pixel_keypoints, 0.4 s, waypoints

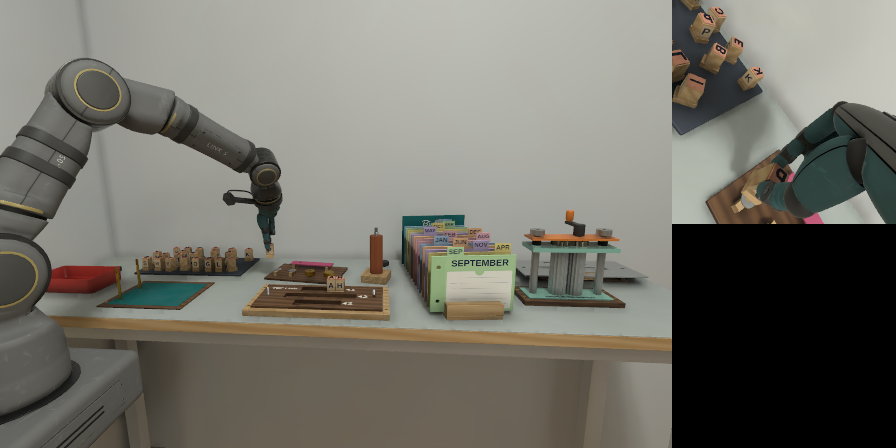R -165 48 886, 3 98 19, -7 -19 98, 6, tips 13 26 104, 13 52 106, 5 37 54. Base. Camera 292, -2 -98 -18

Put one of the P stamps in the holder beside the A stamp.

R468464360470548370471544365t501507498i501492498m500500500 B500500500
